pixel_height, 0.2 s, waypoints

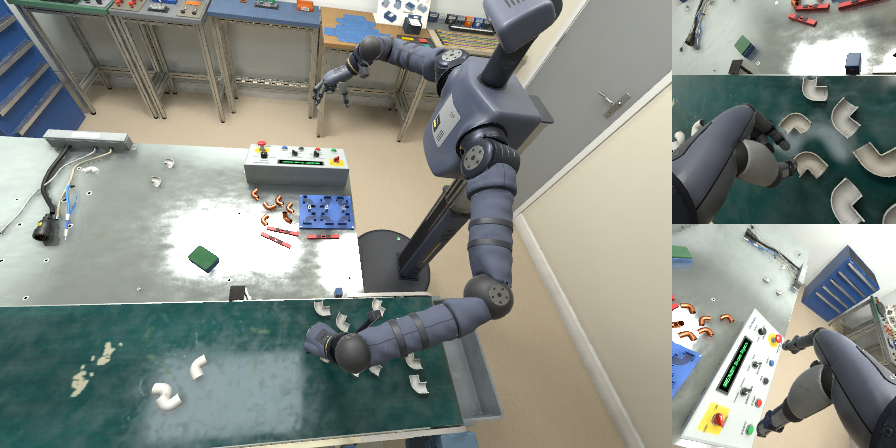R 62 616 954, 1 100 0, -100 1 2, 96, tips 15 -12 123, 24 101 126, 6 106 126, -10 40 66, -21 39 60. L 78 813 145, 17 97 -15, 73 -23 -65, 5, tips 15 -33 124, 15 -61 126, 7 -44 74, -10 -40 66, -21 -39 59. Base. Camera 1011, 11 83 55, 99 -13 0

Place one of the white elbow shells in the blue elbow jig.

R330102395t500500500i500504498m500499500r500500500l500500500 L326346191499503501501t500500500i500500500m500500500r500500499l500500500 B500500500
